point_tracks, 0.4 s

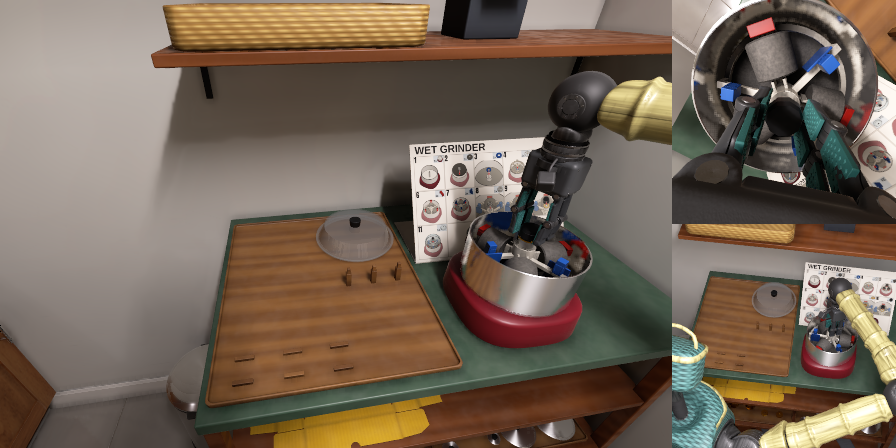R 376 6 634, 1 83 56, -53 -47 70, 37. Base. Head 8 34. Camera 568, 0 -83 -56
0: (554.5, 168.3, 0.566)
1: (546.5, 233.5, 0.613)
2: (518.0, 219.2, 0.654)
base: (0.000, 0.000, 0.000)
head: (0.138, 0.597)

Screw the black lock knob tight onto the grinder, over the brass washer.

0: (553.9, 168.6, 0.567)
1: (533.3, 233.2, 0.615)
2: (528.7, 219.6, 0.653)
head: (0.136, 0.597)
